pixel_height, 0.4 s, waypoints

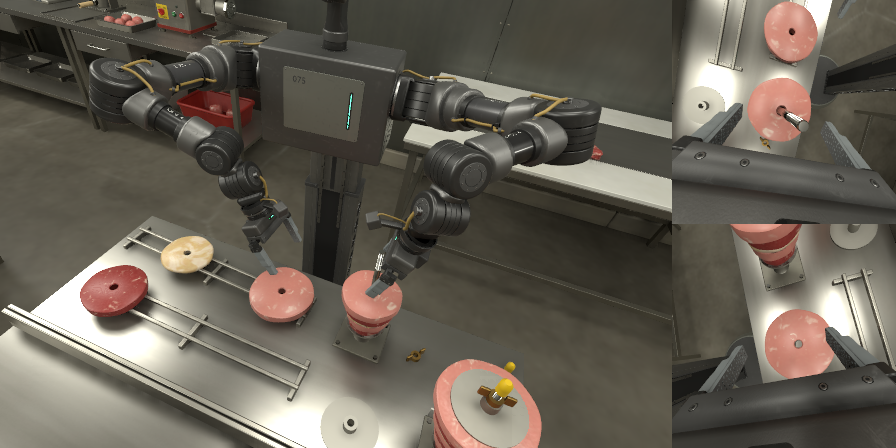R -69 664 635, 47 86 -19, -40 2 -92, 110. L 143 570 515, -28 93 22, 37 -11 92, 110. Base. Camera 841, 6 66 75, 100 -9 0

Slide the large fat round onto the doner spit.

R238239157499498499500 L313246278500498502500 B500500500
